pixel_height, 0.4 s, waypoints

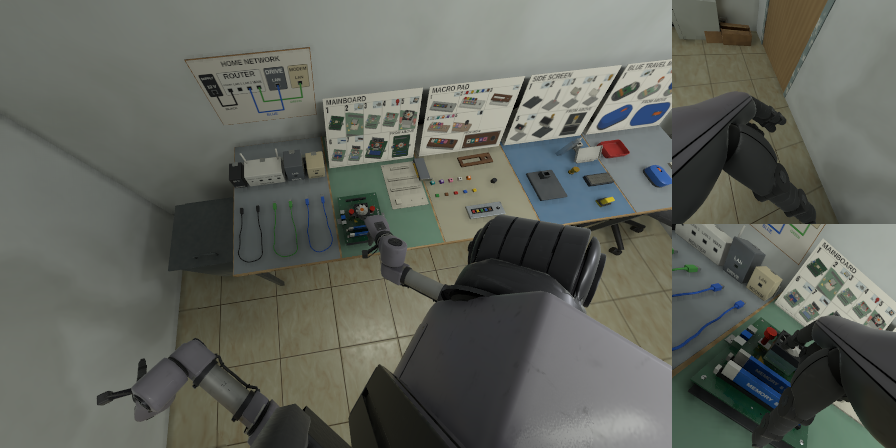R 124 845 304, -9 98 18, -22 -20 95, 70, tips 15 -11 123, 26 104 125, 5 44 75, -11 41 66, -27 37 59. L -513 709 -183, -70 65 30, 2 -41 91, 96, tips 15 12 123, 26 -105 124, 5 -106 125, -16 -106 122, -40 -102 103. Base. Camera 925, 0 93 36, 100 0 0

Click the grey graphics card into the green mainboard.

R371223089500514505486t499512501i499491501m500500500r500500499l500500500 L142384216
